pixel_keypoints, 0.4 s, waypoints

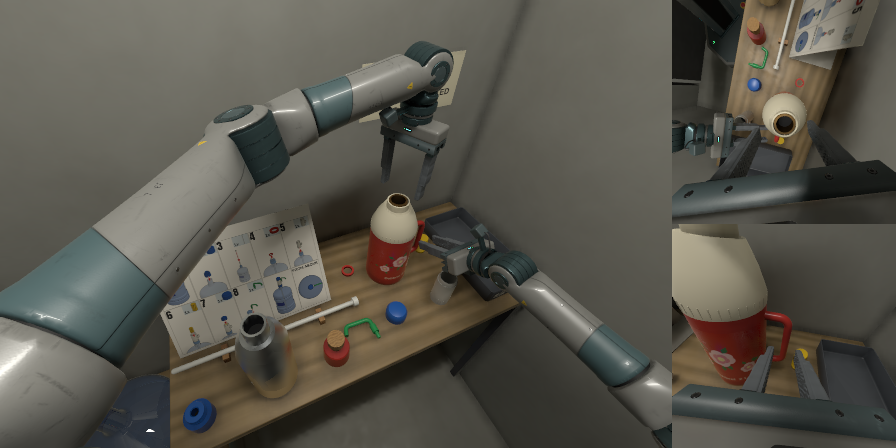R 276 55 834, -37 -18 91, 90 -31 31, 38. L 158 -93 683, 0 71 71, -73 -48 48, 85. Base. Camera 765, 0 -70 -71

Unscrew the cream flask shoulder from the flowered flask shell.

R607534568572524560588516559 L569403562 B500500500
